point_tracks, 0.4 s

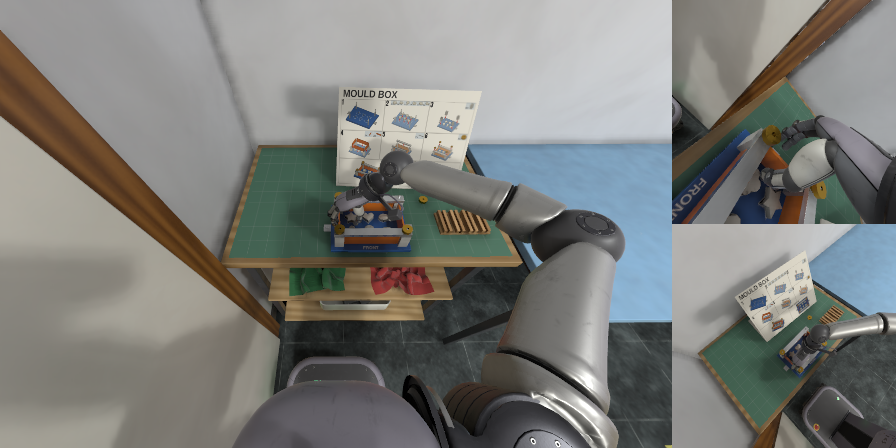R 29 -5 603, 0 58 81, -100 -2 1, 39, tips 13 15 104, 21 68 106, 5 65 105, -8 34 55. Base. Head 0 54. Camera 1353, 0 -58 -81
0: (347.8, 189.6, 0.505)
1: (356.6, 221.2, 0.602)
2: (334.6, 220.8, 0.603)
3: (0.013, 0.015, 0.104)
4: (0.021, 0.068, 0.106)
5: (0.005, 0.065, 0.105)
6: (-0.008, 0.034, 0.055)
base: (0.000, 0.000, 0.000)
head: (-0.001, 0.949)

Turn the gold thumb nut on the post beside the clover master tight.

0: (358.7, 198.3, 0.490)
1: (365.1, 229.2, 0.588)
2: (344.4, 228.8, 0.588)
3: (0.012, 0.014, 0.104)
4: (0.019, 0.060, 0.105)
5: (0.005, 0.064, 0.105)
6: (-0.008, 0.034, 0.054)
